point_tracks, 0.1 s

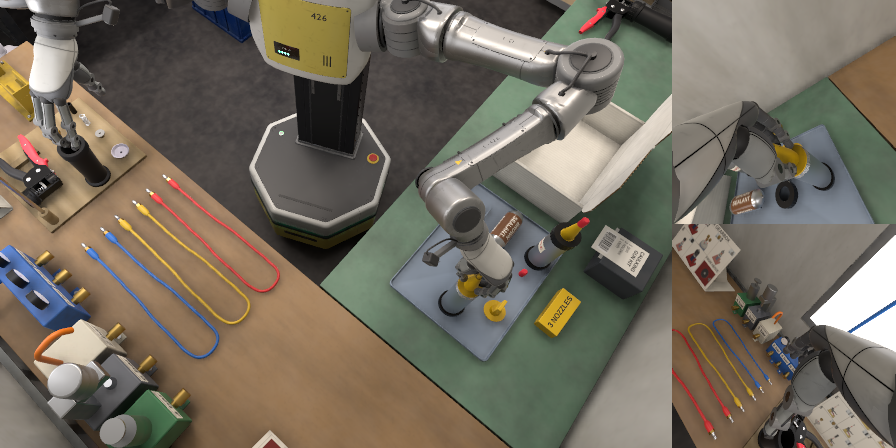R -462 -200 840, -3 40 91, -29 87 -40, 104, tips 9 -10 133, 25 112 135, 7 113 135, -11 113 131. L 279 119 918, -2 40 92, -86 -48 18, 20, tips 15 -30 134, 26 -66 135, 6 -67 135, -11 -47 60. Base. Camera 1057, 3 -41 -91
0: (50.6, 68.4, 0.730)
1: (102.4, 89.6, 0.864)
2: (68.3, 141.5, 0.815)
3: (0.009, -0.010, 0.133)
4: (0.025, 0.112, 0.135)
5: (0.007, 0.113, 0.135)
6: (-0.011, 0.113, 0.131)
10: (493.4, 263.1, 0.808)
11: (463.9, 276.9, 0.922)
12: (482.0, 286.8, 0.914)
13: (0.015, -0.030, 0.134)
14: (0.026, -0.066, 0.135)
15: (0.006, -0.067, 0.135)
16: (-0.011, -0.047, 0.060)
base: (0.000, 0.000, 0.000)

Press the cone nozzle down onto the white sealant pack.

0: (50.8, 68.3, 0.730)
1: (102.5, 89.7, 0.864)
2: (68.3, 141.5, 0.815)
10: (493.6, 262.9, 0.806)
11: (464.1, 276.7, 0.920)
12: (482.2, 286.6, 0.913)
14: (0.025, -0.067, 0.135)
16: (-0.011, -0.046, 0.060)
